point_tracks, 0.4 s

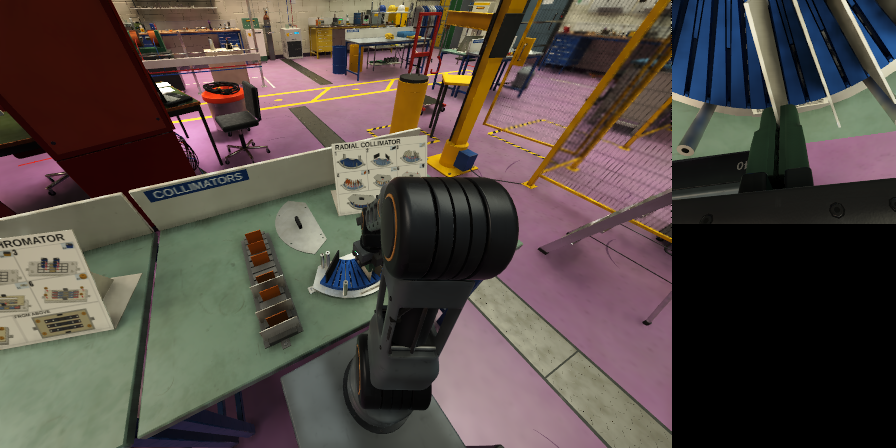R 101 125 688, 1 70 71, 90 -31 30, 1. Base. Camera 675, 0 -71 -71
0: (372.3, 237.9, 0.603)
1: (365.0, 264.8, 0.685)
2: (370.8, 262.3, 0.691)
base: (0.000, 0.000, 0.000)

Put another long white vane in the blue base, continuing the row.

0: (372.7, 239.0, 0.607)
1: (365.2, 265.7, 0.689)
2: (370.9, 263.3, 0.695)
